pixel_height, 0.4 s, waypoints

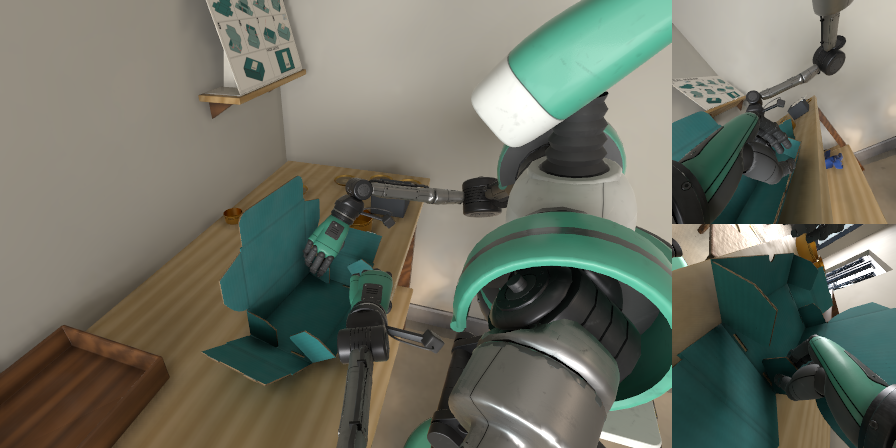R -49 593 753, -38 91 16, -35 2 -94, 0, tips 18 44 123, 21 57 126, 5 52 124, -12 47 121, -22 50 108. L 82 531 575, 10 79 60, -14 61 -78, 15, tips 15 -32 124, 21 -62 125, 4 -62 125, -12 -63 122, -28 -65 109. Base. Camera 628, -1 52 85, 100 1 0

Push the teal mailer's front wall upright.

R319271022500500498500t503535478i498475488m500492496r501497498l495502501 L396304052500500500501t500500500i500499500m500500500r500500500l500500500 B500500500
